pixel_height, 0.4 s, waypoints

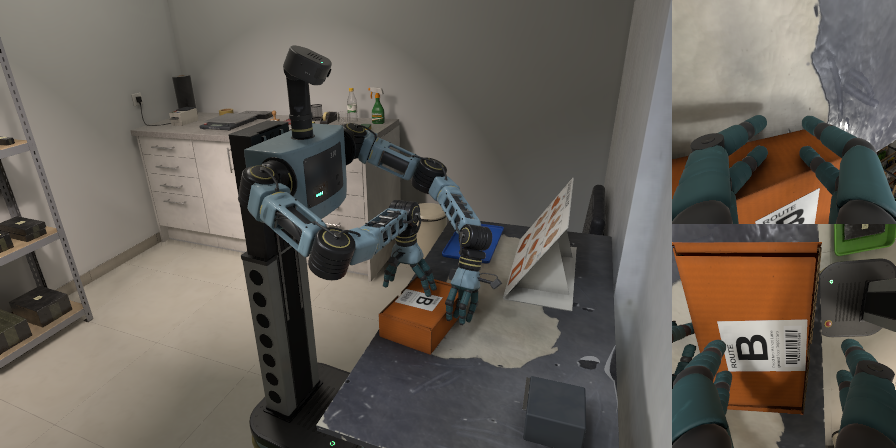R 157 738 1189, 5 100 -3, -83 6 56, 112, tips 19 -66 131, 19 66 131, -19 66 131, -19 -66 131. L 283 797 1106, -24 91 -33, -53 -41 -74, 34, tips 18 26 131, 19 -25 131, -19 -26 131, -19 25 131. Base. Camera 856, -3 41 91, 100 7 0

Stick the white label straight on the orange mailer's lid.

R409289102502500504500i500500499m500500499r500500499 L458315059500500500500i500500500m500500500r500501500
